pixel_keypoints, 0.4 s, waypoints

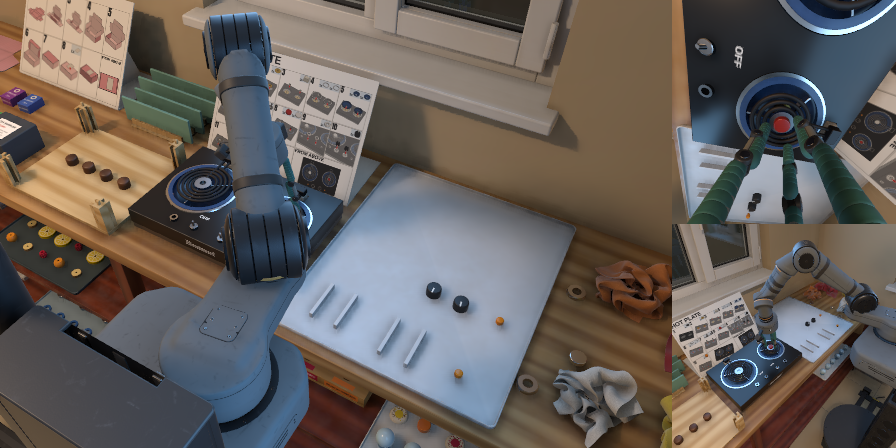R -116 -36 1299, 20 70 69, -49 -53 69, 42. Base. Camera 982, 1 -71 -70

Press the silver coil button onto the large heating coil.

R453407466471484468461460470 B500500500
